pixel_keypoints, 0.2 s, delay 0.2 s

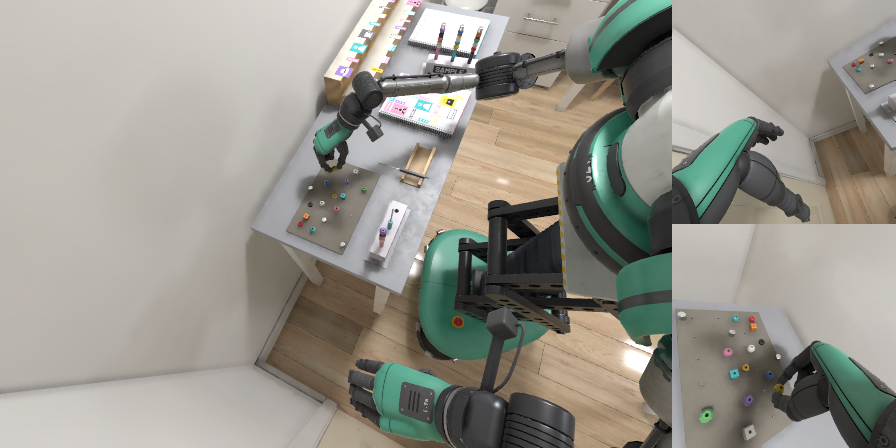R -6 -154 806, 11 47 88, -95 30 -4, 4, tips 15 33 124, 16 59 126, 6 44 68, -10 41 60, -21 40 54. L 93 236 458, 10 39 92, 97 16 -17, 96, tips 15 12 123, 21 -106 124, 4 -106 125, -13 -107 122, -28 -104 102. Base. Camera 1537, -10 -39 -92

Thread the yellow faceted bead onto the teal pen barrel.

R507366383514419398508422399t501506498i501494498m500500498r499501499l500501499 L568740500
